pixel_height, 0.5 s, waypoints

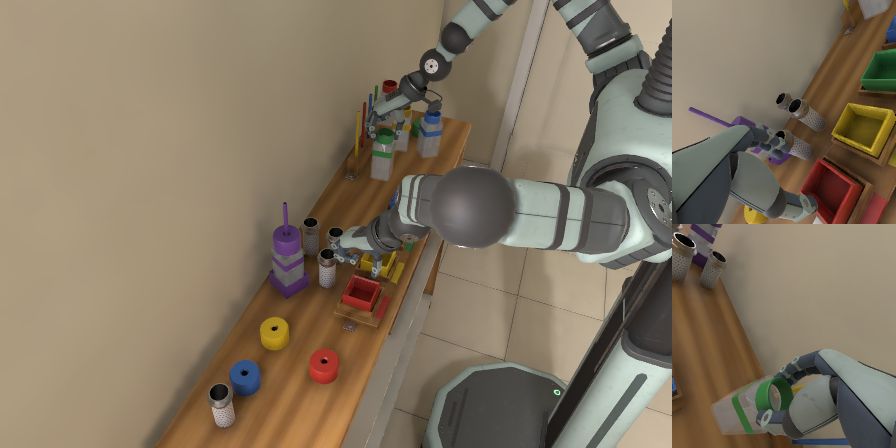R 130 733 1102, 0 100 0, -100 0 2, 35, tips 13 14 105, 20 61 105, 5 62 105, -8 35 48. L 60 766 714, 0 100 -1, 81 0 -59, 56, tips 13 -4 104, 20 -72 106, 5 -74 105, -8 -34 55. Base. Camera 875, 1 68 73, 100 -2 0

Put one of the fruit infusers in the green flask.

R388145187501505500485t502528492i499487497m499486495r500501499 L327242122500550500489t500489500i500504500m500507500r500500500 B500500500
